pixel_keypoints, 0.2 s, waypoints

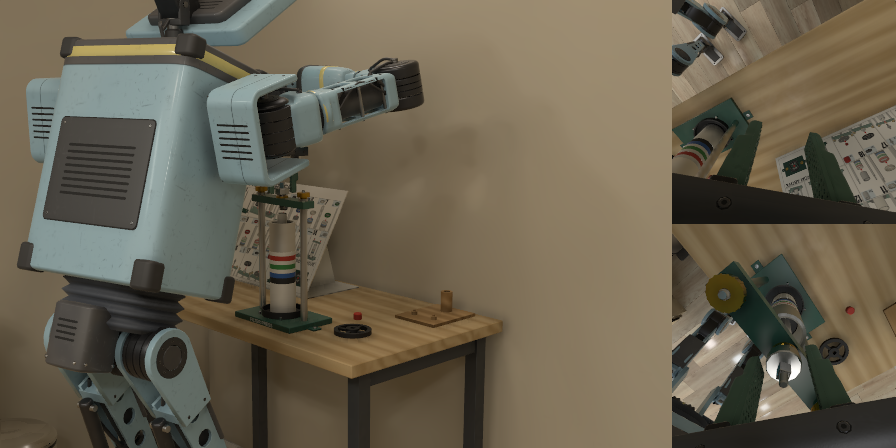R -123 -82 2075, 0 99 16, 93 -6 35, 41. L -318 -106 2224, 0 99 17, -4 -17 99, 42. Base. Camera 570, 0 -99 -16

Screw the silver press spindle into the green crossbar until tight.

R445367500436445507455446493 L369361500 B500500500
